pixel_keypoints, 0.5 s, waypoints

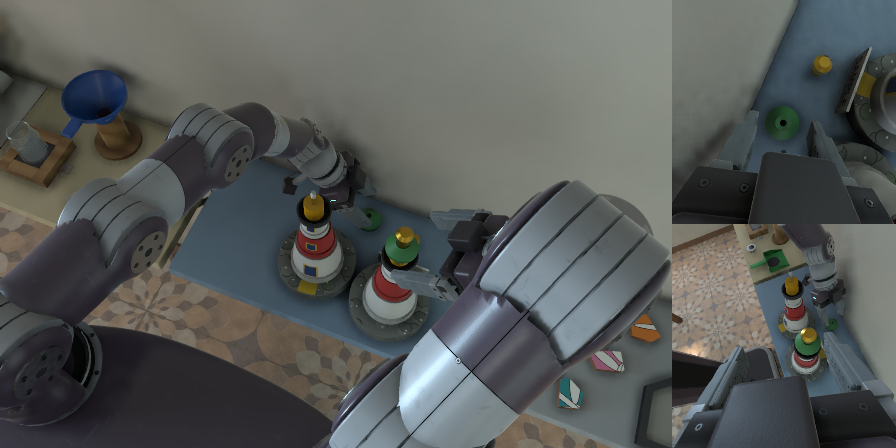R 115 33 806, -61 -5 79, 55 -74 38, 92. L 56 -35 1186, 52 46 72, -15 88 -45, 60. Base. Camera 1098, 0 -45 -89

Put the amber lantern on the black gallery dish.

R660549500 L504443530532515528538463527 B500500500
